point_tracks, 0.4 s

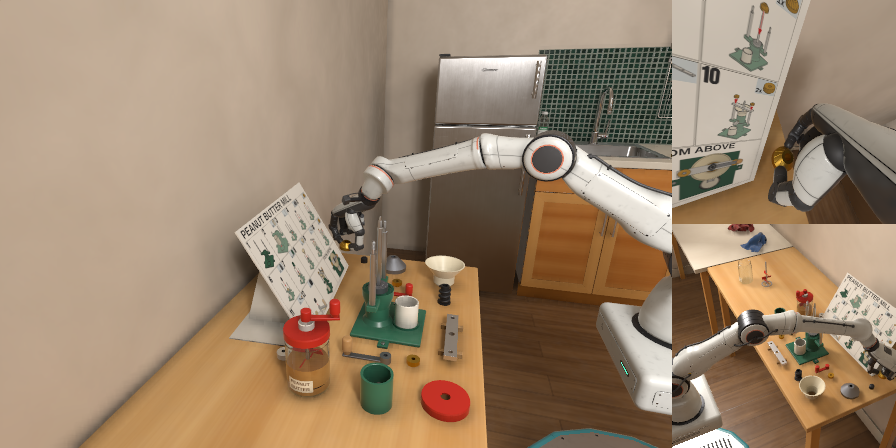R 34 75 1322, 1 94 34, -58 -27 77, 21, tips 24 37 155, 24 95 156, 9 64 89, -14 61 79, -32 59 72. Base. Camera 568, -1 -94 -34
0: (345.5, 210.6, 1.281)
1: (349.5, 248.5, 1.306)
2: (341.7, 244.4, 1.338)
3: (0.024, 0.037, 0.155)
4: (0.024, 0.095, 0.156)
5: (0.009, 0.064, 0.089)
6: (-0.014, 0.061, 0.079)
7: (-0.032, 0.059, 0.072)
base: (0.000, 0.000, 0.000)

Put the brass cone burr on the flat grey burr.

0: (352.8, 193.0, 1.214)
1: (355.3, 232.6, 1.245)
2: (351.0, 229.9, 1.267)
3: (0.025, 0.050, 0.151)
4: (0.026, 0.085, 0.152)
5: (0.009, 0.063, 0.090)
7: (-0.031, 0.059, 0.073)
base: (0.000, 0.000, -0.001)
